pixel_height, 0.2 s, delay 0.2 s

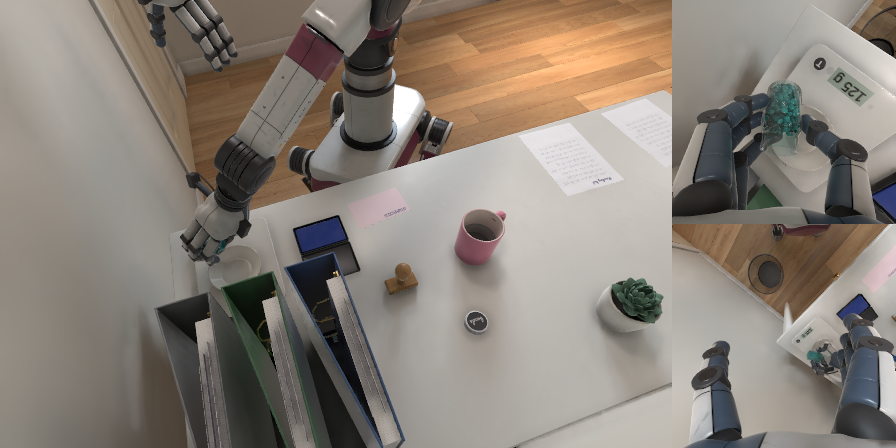R -287 379 661, 0 100 0, 89 0 -45, 126, tips 0 -75 145, 23 74 147, 0 74 147, -23 74 147. L -283 635 393, -49 86 -12, 55 41 73, 36, tips 0 25 144, 23 -25 147, 0 -28 147, -23 -7 144. Camera 729, -5 82 57, 100 6 0

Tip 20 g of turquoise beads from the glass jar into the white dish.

R189046350 L211247094500500500485t500479492i500514496m500514497r500505498
